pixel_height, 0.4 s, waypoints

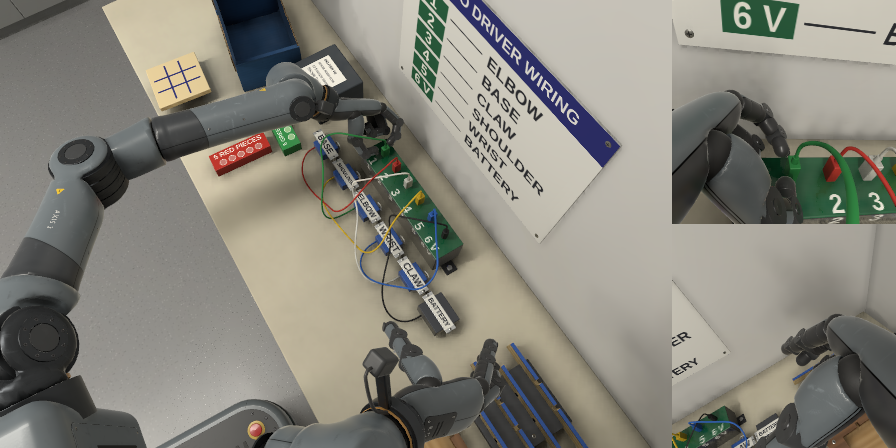R 83 624 110, 1 68 74, 95 23 -22, 96, tips 17 -13 122, 29 106 123, 6 107 125, -18 107 121. L 37 877 526, 40 73 -56, -76 -8 -65, 9, tips 17 -28 108, 25 -64 109, 6 -45 64, -13 -42 57. Camera 949, -6 92 39, 100 6 0

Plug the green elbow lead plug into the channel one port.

R439343325 L367113136500500500503t500503500i501497500m500501510r500501509
